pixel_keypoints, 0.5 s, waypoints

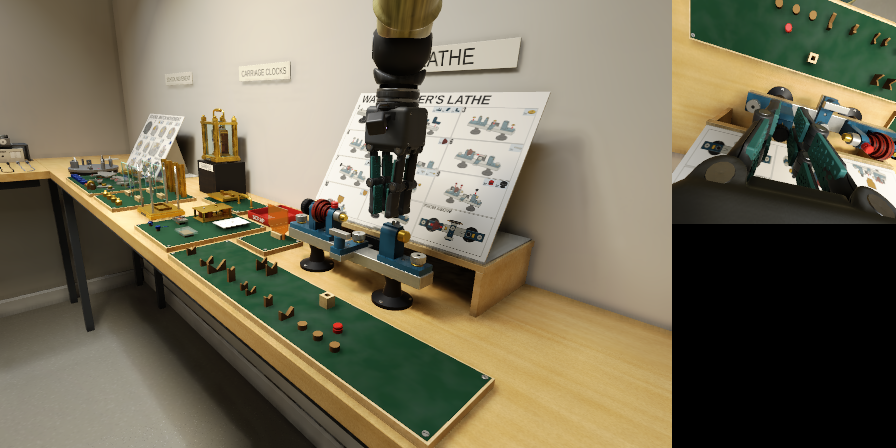R 86 -34 614, -3 96 29, -68 -23 69, 20. Base. Camera 305, 3 -96 -29

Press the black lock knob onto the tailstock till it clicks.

R558363507556479518547474495 B500500500
